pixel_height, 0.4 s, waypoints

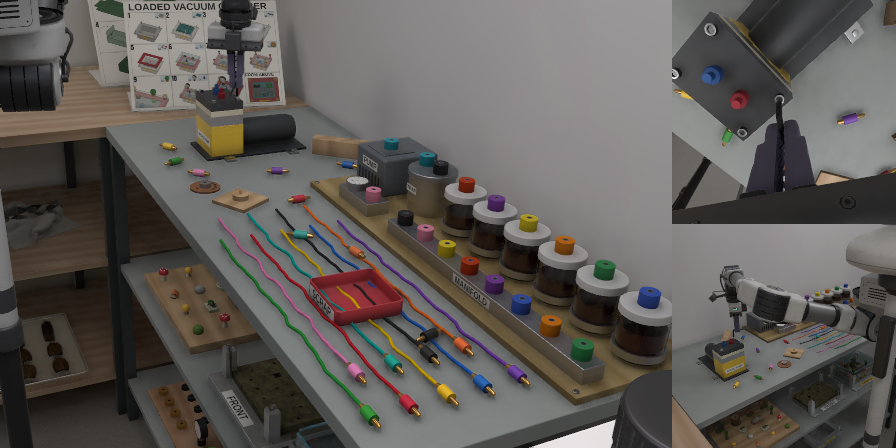R -192 506 1832, 0 100 0, 100 0 -5, 4. Base. Camera 680, 2 41 91, 100 -5 0

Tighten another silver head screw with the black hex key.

R235084165500500500497
